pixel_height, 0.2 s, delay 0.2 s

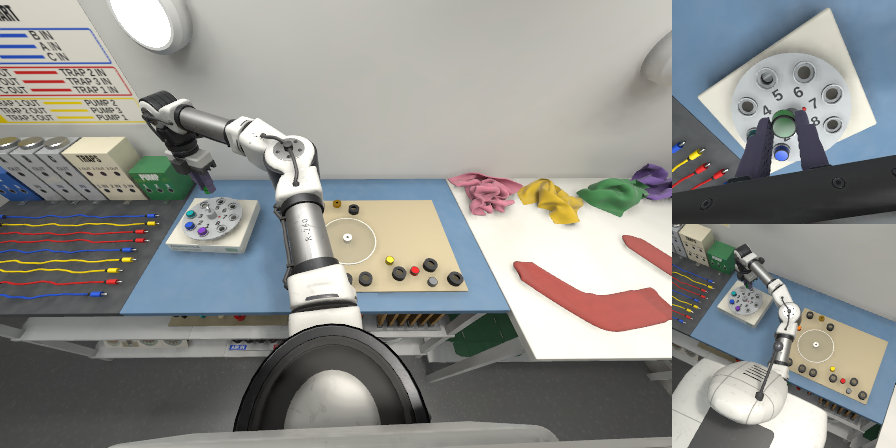R -388 445 521, 1 100 -1, 93 -1 -36, 23. Base. Head -2 50. Camera 600, 0 76 64, 100 0 0

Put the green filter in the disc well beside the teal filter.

R197194110501500500495 E500500
